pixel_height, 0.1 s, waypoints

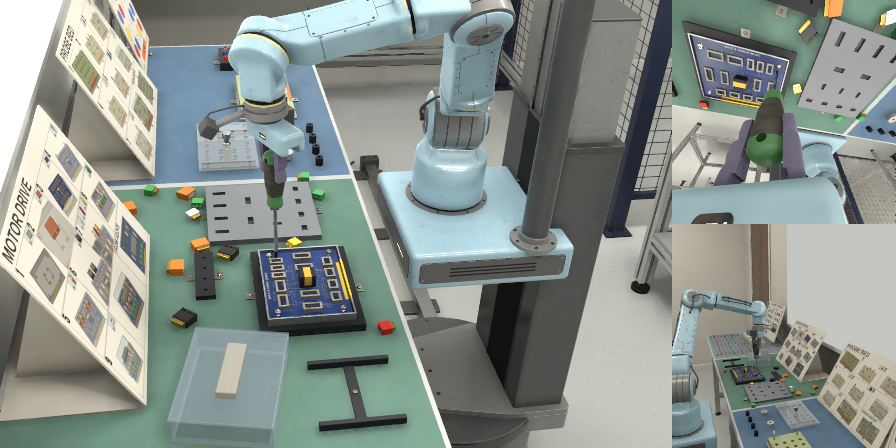R -84 659 1184, 4 100 2, -59 1 81, 31. Base. Camera 852, 2 54 84, 100 -4 0

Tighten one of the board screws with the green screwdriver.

R268165191499521500470 B500500500
